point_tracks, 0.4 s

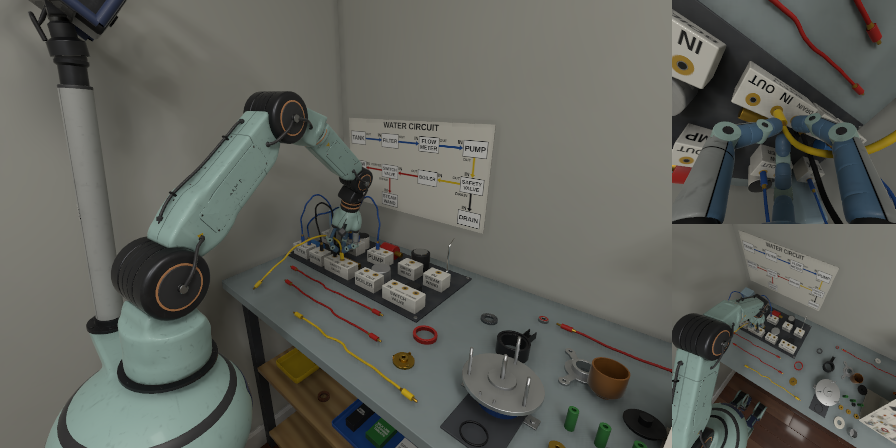R 18 79 1138, -15 85 51, -73 -44 51, 13, tips 0 -11 143, 14 10 145, -14 7 145. Base. Camera 590, -5 -93 -38
0: (347.0, 215.5, 1.077)
1: (344.5, 249.8, 1.129)
2: (336.9, 244.9, 1.146)
3: (0.000, -0.011, 0.143)
4: (0.014, 0.010, 0.145)
5: (-0.014, 0.007, 0.145)
base: (0.000, 0.000, 0.000)

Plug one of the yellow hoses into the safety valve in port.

0: (347.0, 215.1, 1.076)
1: (344.9, 249.8, 1.127)
2: (336.3, 244.2, 1.147)
3: (0.000, -0.016, 0.146)
4: (0.015, 0.009, 0.146)
5: (-0.015, 0.008, 0.146)
